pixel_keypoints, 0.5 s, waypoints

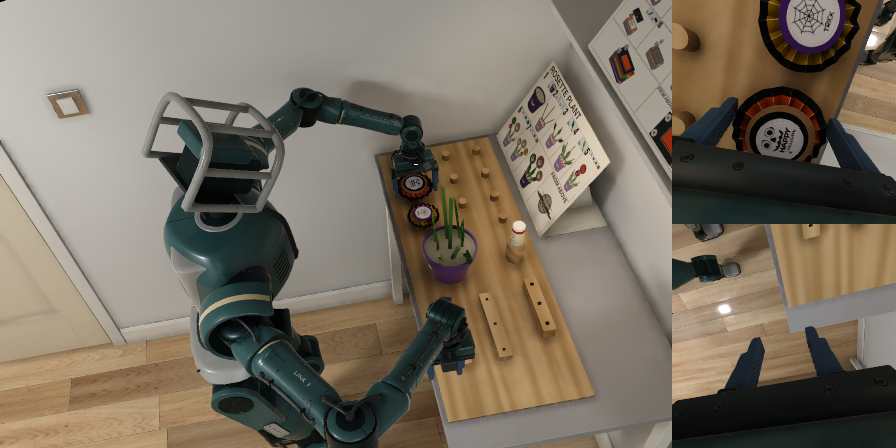R 231 312 1528, 10 64 76, 99 -17 1, 50. L 232 -100 2095, 13 76 63, -98 19 -3, 104. Base. Camera 1609, -10 -64 -76

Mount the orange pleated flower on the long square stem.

L558388423563448432601417410 B500500500
